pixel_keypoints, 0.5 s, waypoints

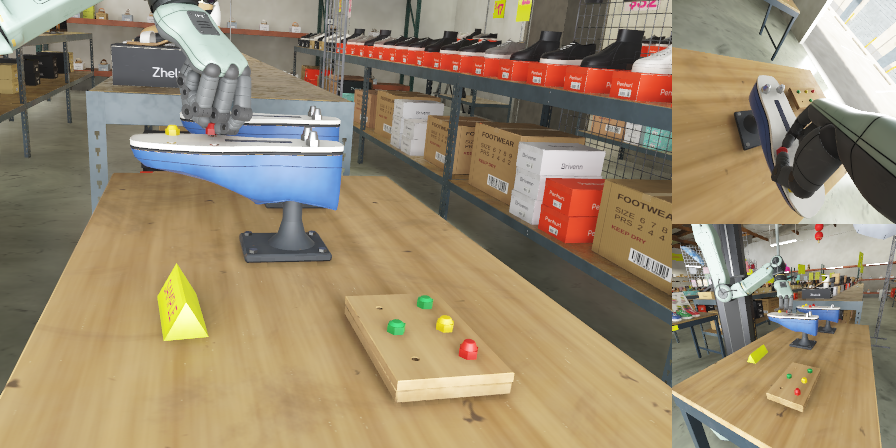R -173 -125 846, -17 92 36, 78 35 -52, 2, tips 23 41 129, 24 71 131, 8 54 76, -14 52 67. Base. Camera 297, 6 -96 -29

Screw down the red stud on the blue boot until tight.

R384226501367355500381364500t500499500i500501500m500500500r500500500 B500500500
